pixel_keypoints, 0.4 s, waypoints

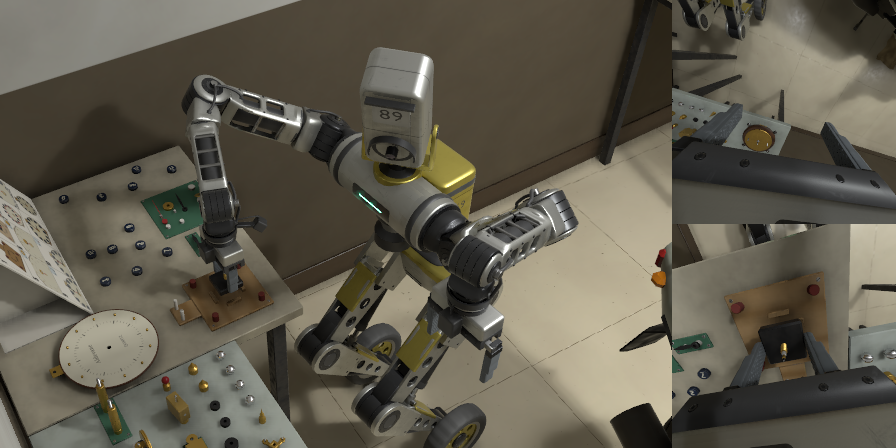R -235 112 1880, -1 71 71, 53 60 -60, 55. L 197 201 1410, -1 71 70, 62 55 -55, 110. Base. Camera 1469, 1 -71 -70

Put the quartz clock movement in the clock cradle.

R382519503383565501397593503 L630613500
